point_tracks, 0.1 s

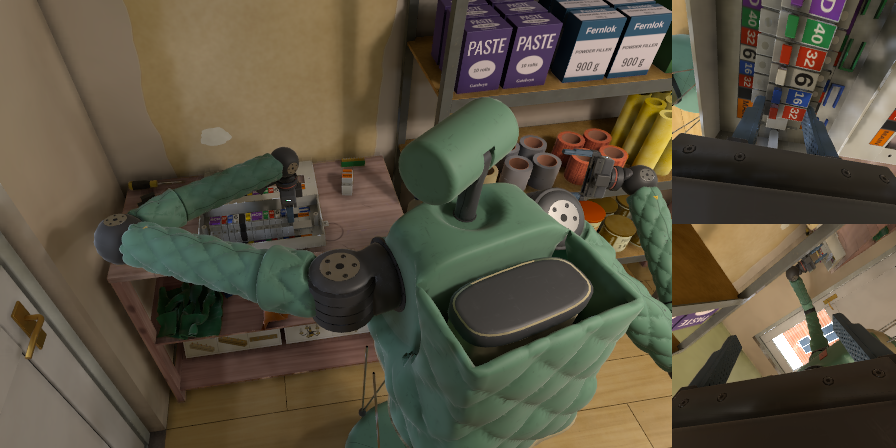R 634 -144 1351, -99 -12 7, -8 92 39, 110. L -148 -34 1554, 2 71 71, -14 -70 70, 44. Base. Camera 1139, -2 -71 -71
0: (604.9, 176.6, 1.342)
1: (567.1, 149.3, 1.325)
2: (554.8, 193.6, 1.376)
10: (285.8, 184.0, 1.469)
11: (288.5, 205.7, 1.576)
12: (290.0, 219.2, 1.532)
base: (0.000, 0.000, 0.000)

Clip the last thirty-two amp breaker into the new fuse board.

0: (604.5, 176.1, 1.342)
1: (566.6, 148.9, 1.326)
2: (554.5, 193.2, 1.377)
10: (285.8, 185.6, 1.472)
11: (288.7, 208.3, 1.575)
12: (289.9, 219.2, 1.539)
